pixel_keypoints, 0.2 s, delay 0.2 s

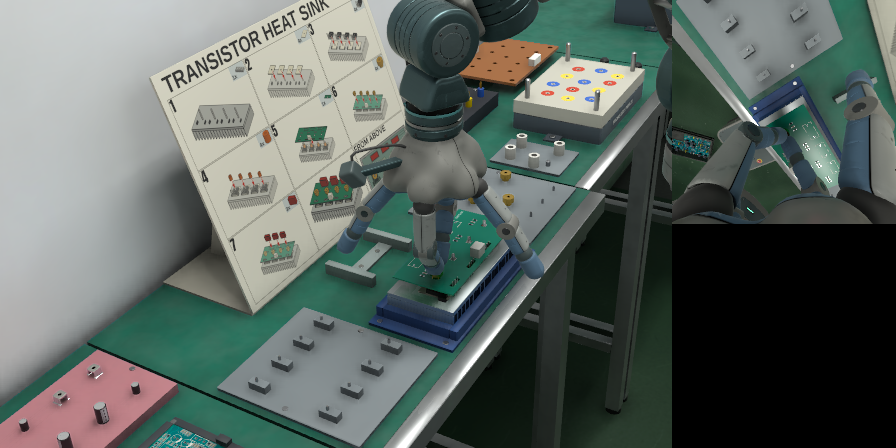R 113 38 1045, 7 85 52, 34 -51 79, 0, tips 0 -8 156, 107 0 151, 0 8 156, -108 0 151. Camera 659, -6 -85 -51

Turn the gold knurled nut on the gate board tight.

R597406499595560494602535505t500491501i517500487m500509501r484500487
